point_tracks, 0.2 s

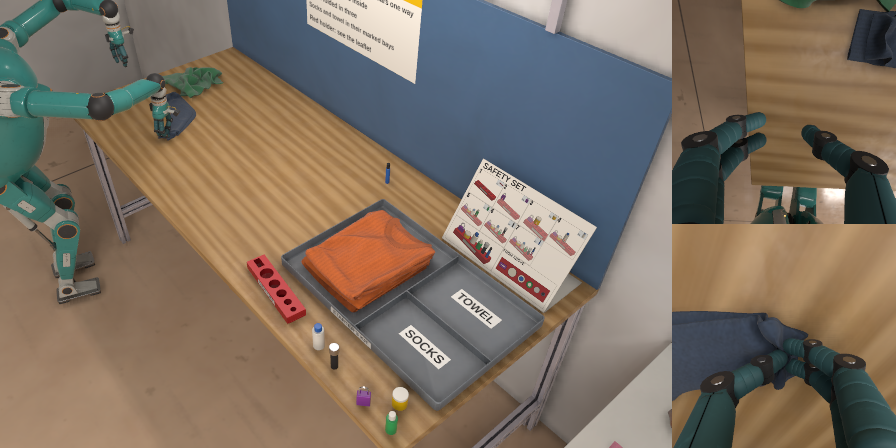R -693 -370 2583, -1 73 69, -30 65 -70, 0, tips 0 -5 141, 12 7 144, -12 8 144. L -926 -705 2737, 0 73 68, 63 53 -57, 35, tips 0 27 146, 12 -26 147, -12 -25 147. Base. Camera 1488, -1 -74 -68
0: (159.8, 107.2, 2.501)
1: (166.4, 130.9, 2.590)
2: (164.0, 133.6, 2.576)
3: (0.000, -0.005, 0.141)
4: (0.012, 0.007, 0.144)
5: (-0.012, 0.008, 0.144)
10: (114.4, 34.0, 2.655)
11: (123.8, 62.4, 2.721)
12: (118.2, 57.6, 2.752)
13: (0.000, 0.027, 0.146)
14: (0.012, -0.026, 0.147)
15: (-0.012, -0.025, 0.147)
base: (0.000, 0.000, 0.000)

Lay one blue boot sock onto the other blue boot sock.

0: (159.9, 106.2, 2.499)
1: (166.5, 130.0, 2.588)
2: (164.1, 132.7, 2.574)
3: (0.000, 0.007, 0.134)
4: (0.012, -0.004, 0.139)
5: (-0.012, -0.004, 0.139)
10: (114.5, 34.1, 2.655)
11: (123.9, 62.5, 2.721)
12: (118.3, 57.6, 2.753)
